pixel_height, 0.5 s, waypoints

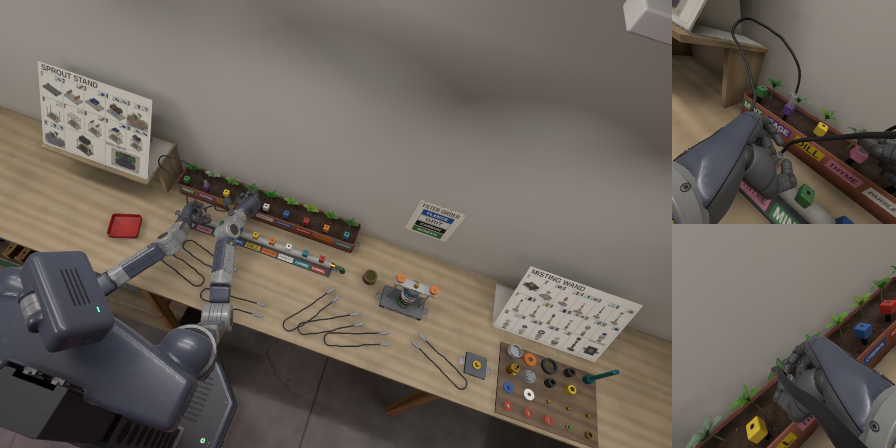R -164 1338 921, -34 42 84, 92 -3 38, 0, tips 19 38 103, 20 52 106, 7 45 63, -10 43 56, -22 41 51. L -299 1386 847, 70 54 47, 54 4 -84, 12, tips 17 -28 106, 17 -66 108, 6 -43 75, -10 -40 66, -22 -39 60. Base. Camera 1471, 13 85 51, 99 -15 0

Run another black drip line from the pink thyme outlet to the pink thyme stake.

R244196107497501501501t501516493i503484491m500500501r499500500l501500500 L208211084500500500491t500495500i501508500m500500500r500500499l500500500
